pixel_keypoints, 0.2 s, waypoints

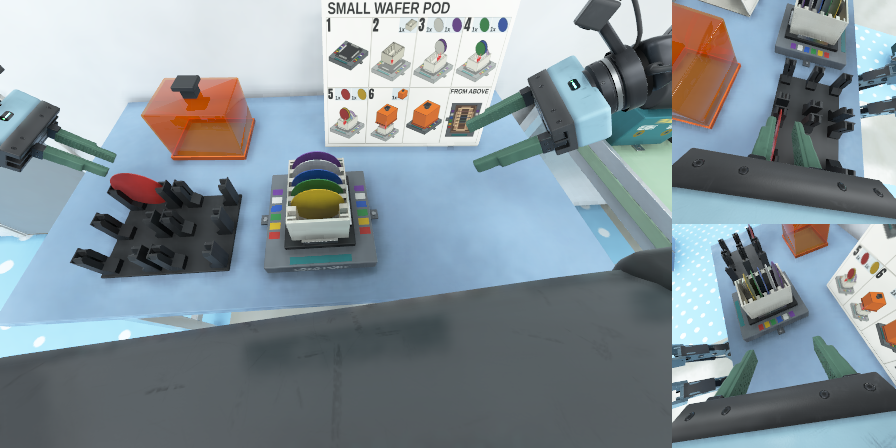R 221 -125 358, -70 25 67, 15 -86 49, 78. L -419 -111 420, 67 33 67, 7 87 -49, 24. Base. Head -8 60. Camera 1257, 0 -49 -87

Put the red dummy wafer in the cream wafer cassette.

R753304500 L158349518260424516271397515 B500500500
